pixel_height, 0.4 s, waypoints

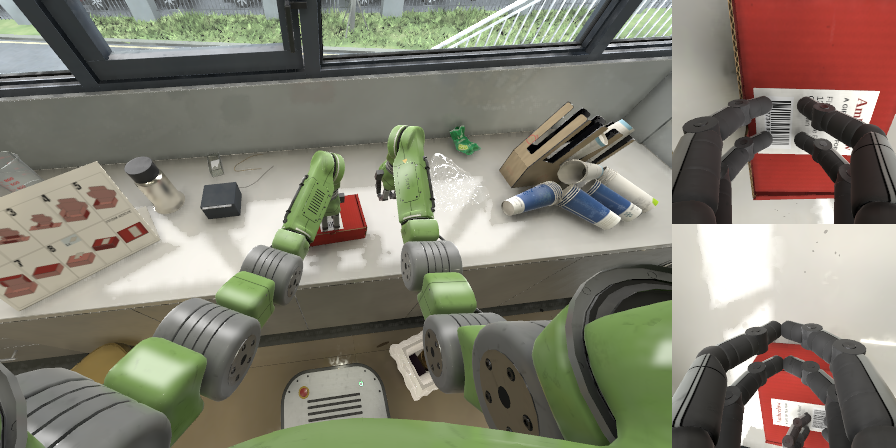R 163 667 571, -4 98 21, 17 21 -96, 0, tips 18 -8 146, 18 5 145, -18 6 145, -18 -7 146. L -24 725 495, 0 100 3, -17 -3 99, 21, tips 19 19 146, 18 -19 146, -18 -18 146, -18 18 146. Base. Head -7 56. Camera 810, 0 83 56, 100 0 0

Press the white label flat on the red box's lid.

R384192142t500503499i500497499m500497498r500504499 L331218099500500500501t500500500i500500500m500500500r500500500 B500500500
